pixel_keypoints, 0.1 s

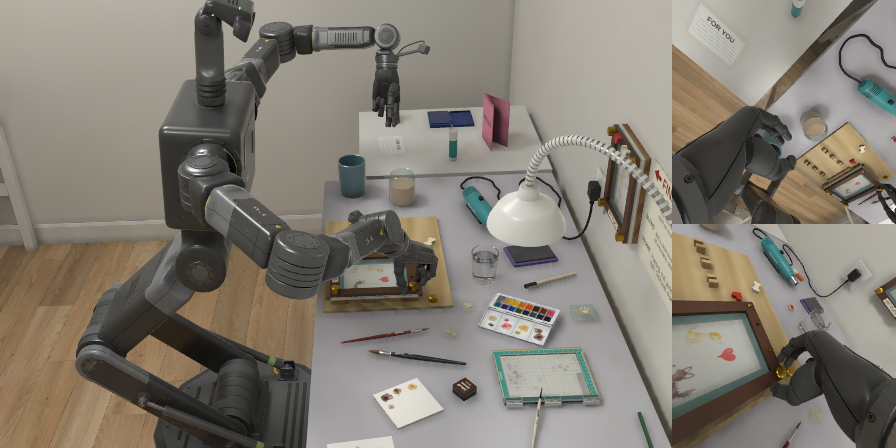R 171 131 1791, 5 85 53, 78 -36 51, 33, tips 16 23 125, 24 71 126, 7 71 125, -10 41 64, -22 40 57. L 148 -287 2184, -9 86 -49, -11 -50 -86, 23, tips 15 -27 124, 24 -66 125, 6 -66 125, -10 -40 66, -21 -39 59. Base. Camera 1117, -5 -85 -53

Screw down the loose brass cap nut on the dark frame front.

R575519500567592501583580499t500500500i500500499m500500500r500500501l500500501 L556290500553333498554349502t500500500m500500500l499500499 B500500500
